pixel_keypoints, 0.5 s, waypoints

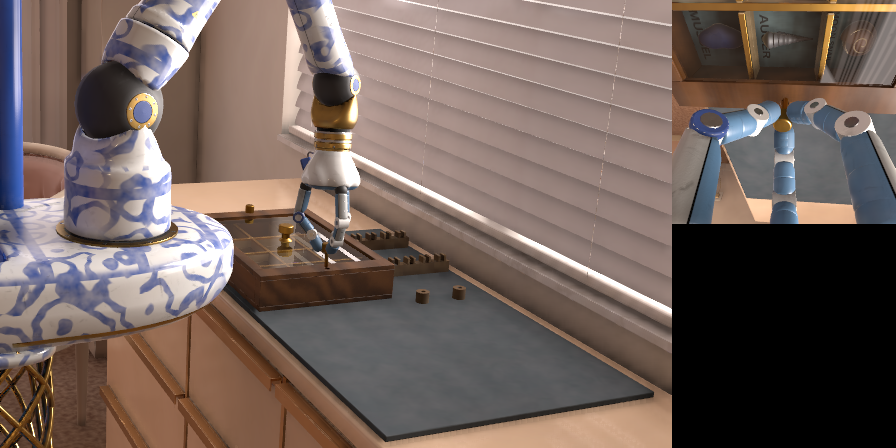R -15 31 1743, -6 99 12, 100 7 -5, 10, tips 0 -12 145, 10 6 145, -13 8 145. Base. Camera 614, 7 -96 -27

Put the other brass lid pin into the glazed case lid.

R494428502483539502495540502t499510495i494496496m512490492 B500500500
